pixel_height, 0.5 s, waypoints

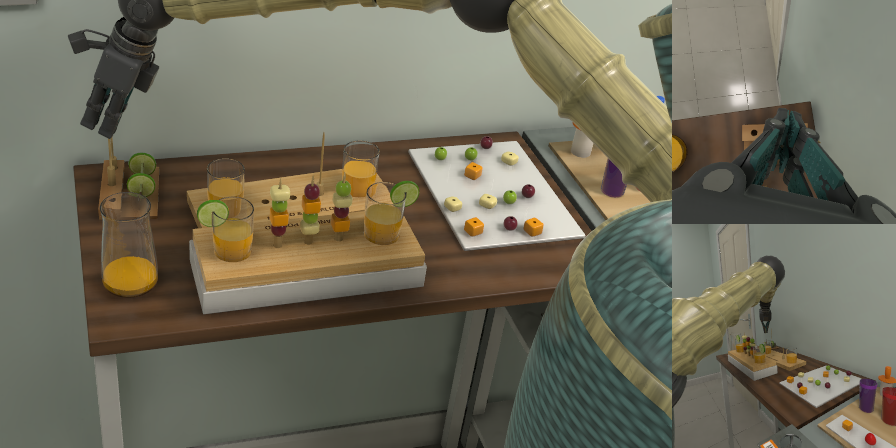R -306 820 1344, -37 93 6, 17 0 99, 2. Base. Camera 955, 4 59 80, 100 -7 0

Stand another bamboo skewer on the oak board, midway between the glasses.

R133097174500500500498 B501500500
